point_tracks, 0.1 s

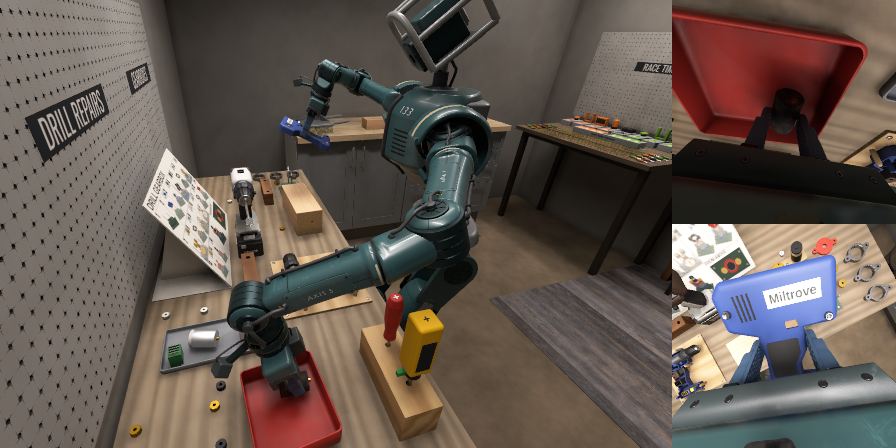R -110 -325 1148, -43 79 44, -2 -50 87, 57. L -76 288 612, 25 79 56, -30 -49 82, 35. Base. Camera 592, 3 -87 -50
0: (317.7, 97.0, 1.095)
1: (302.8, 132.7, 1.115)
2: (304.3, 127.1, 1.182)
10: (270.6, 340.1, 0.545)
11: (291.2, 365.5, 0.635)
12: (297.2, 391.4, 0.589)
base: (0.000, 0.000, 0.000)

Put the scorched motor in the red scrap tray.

0: (317.7, 97.0, 1.095)
1: (302.9, 132.3, 1.119)
2: (304.2, 127.4, 1.177)
10: (270.9, 341.3, 0.546)
11: (290.8, 364.1, 0.641)
12: (297.9, 395.2, 0.586)
